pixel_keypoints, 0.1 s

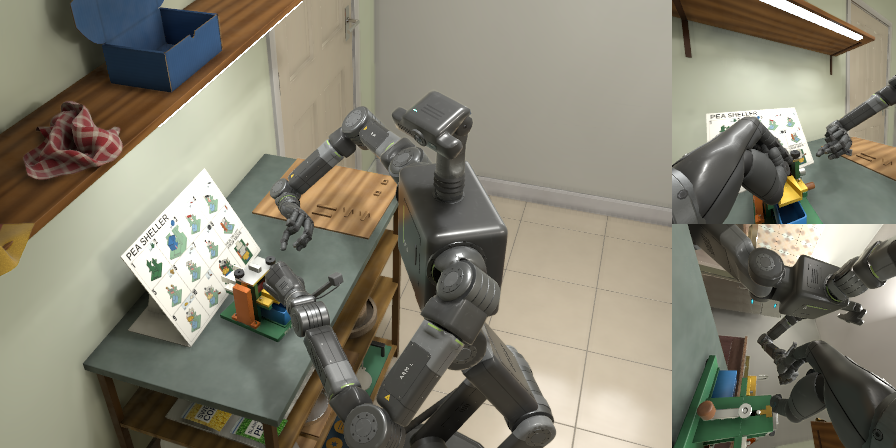R -122 59 2019, -32 77 -55, 78 -11 -61, 34, tips 14 23 124, 23 71 125, 6 71 125, -10 40 66, -22 39 59. L -115 120 1822, 3 -3 100, 72 69 0, 0, tips 21 -44 80, 18 -47 124, 6 -44 74, -10 -40 66, -22 -39 59. Base. Camera 1382, -3 -80 -59

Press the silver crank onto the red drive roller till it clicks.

done
